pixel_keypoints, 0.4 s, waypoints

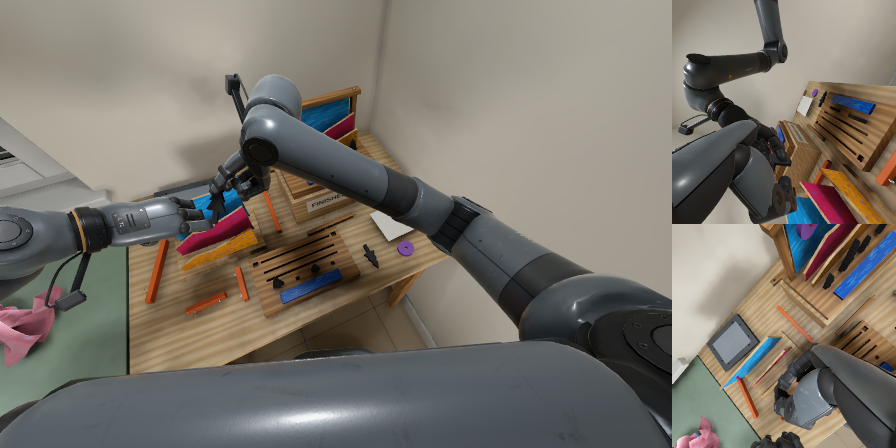R -231 -69 490, -84 51 17, 26 11 96, 0, tips 15 37 122, 24 55 124, 6 45 64, -14 42 57. L -280 5 480, 2 1 100, -94 33 2, 8, tips 17 -29 108, 25 -64 109, 6 -44 75, -13 -41 66. Base. Head -4 58. Camera 637, 0 -54 -84

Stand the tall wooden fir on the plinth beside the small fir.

R438361419383417403389420409t507519492i498480490m500500500r500500500 L311532556352535542366520542t500500500i500500501m500500500r500500500 B500500500
